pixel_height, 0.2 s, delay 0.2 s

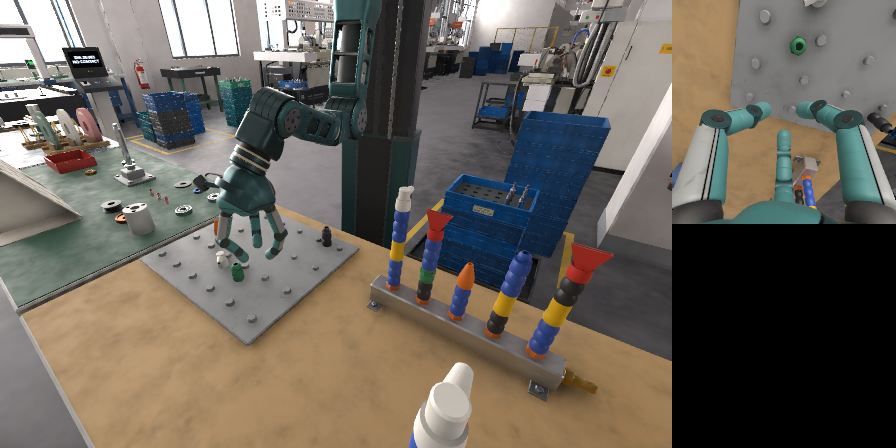R -149 328 451, 0 100 0, 75 0 66, 35, tips 0 -26 153, 22 13 152, -22 13 153. Base. Camera 438, 0 52 85, 100 1 0

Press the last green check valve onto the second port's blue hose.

R232247082500517500501t500500500i500500500m500500500
